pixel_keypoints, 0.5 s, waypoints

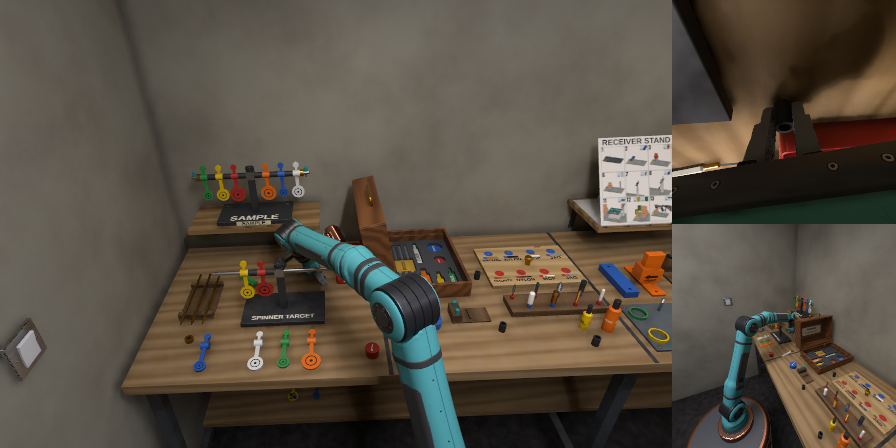R -45 193 1459, 44 71 55, -25 -49 83, 19. Base. Camera 939, -4 -86 -52

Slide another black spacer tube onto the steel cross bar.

R465535493474578499474573488 B500500500
